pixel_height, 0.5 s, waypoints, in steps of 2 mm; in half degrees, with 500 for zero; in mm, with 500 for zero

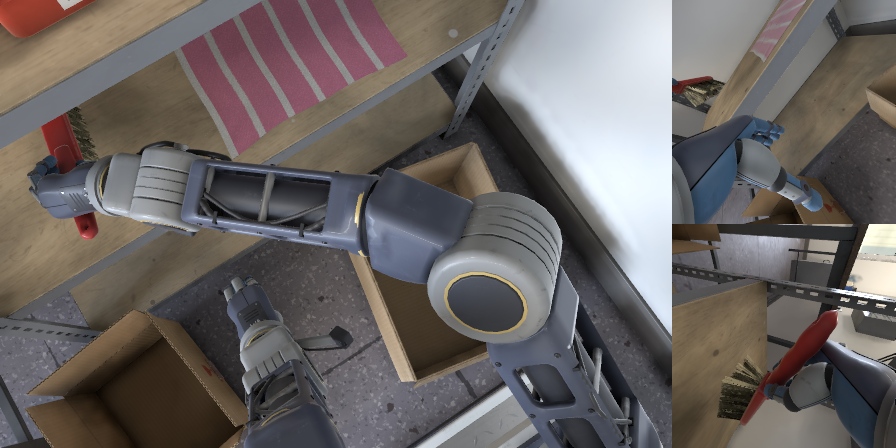R -323 755 227, -39 67 63, -86 -3 -50, 16, tips 14 25 104, 19 53 106, 4 54 105, -11 49 102. L -102 926 74, 0 100 0, 54 0 -84, 81, tips 13 10 103, 18 -89 104, 3 -89 105, -11 -90 102. Camera 1413, 0 98 21, 100 0 0

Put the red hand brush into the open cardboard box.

R219208330478528498485t504535482i498474488m500490496r500501500 L263310244500500500500
